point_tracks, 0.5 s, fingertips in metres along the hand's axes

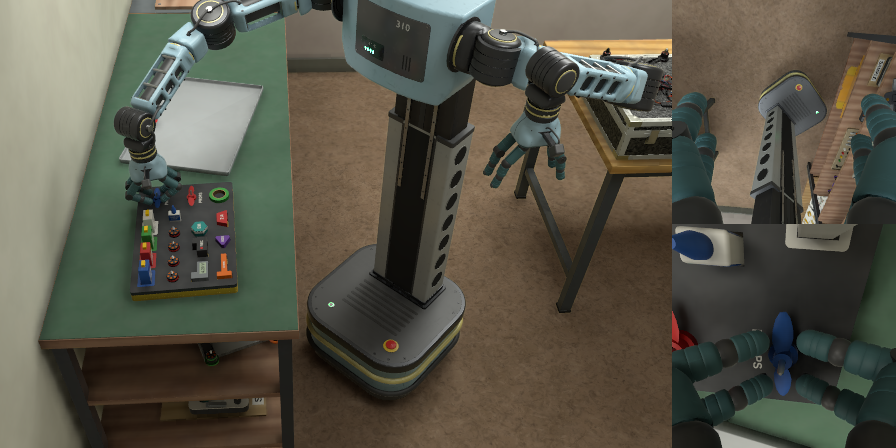R -426 -56 1718, 6 74 68, -98 18 -11, 16, tips 19 -17 109, 19 16 109, -19 16 109, -19 -16 109. L 361 -100 1374, -3 72 70, -98 13 -17, 112, tips 19 66 131, 19 -66 131, -19 -66 131, -19 66 131. Base. Camera 2046, 3 -72 -70
0: (144.8, 159.7, 1.637)
1: (164.4, 198.2, 1.720)
2: (149.1, 200.9, 1.716)
3 thumb: (0.019, -0.017, 0.109)
4 index: (0.019, 0.016, 0.109)
5 middle: (-0.019, 0.016, 0.109)
6 ring: (-0.019, -0.016, 0.109)
10: (537.9, 119.4, 1.290)
11: (491.4, 174.7, 1.363)
12: (555.7, 166.8, 1.385)
13 thumb: (0.019, 0.066, 0.131)
14 index: (0.019, -0.066, 0.131)
15 middle: (-0.019, -0.066, 0.131)
16 ring: (-0.019, 0.066, 0.131)
base: (0.000, 0.000, 0.000)

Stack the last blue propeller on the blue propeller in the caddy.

0: (140.8, 142.5, 1.637)
1: (161.0, 181.9, 1.720)
2: (144.1, 184.3, 1.717)
3 thumb: (0.019, -0.018, 0.109)
4 index: (0.019, 0.019, 0.109)
5 middle: (-0.019, 0.019, 0.109)
6 ring: (-0.019, -0.018, 0.110)
10: (538.0, 119.4, 1.290)
11: (491.5, 174.8, 1.363)
12: (555.8, 166.9, 1.385)
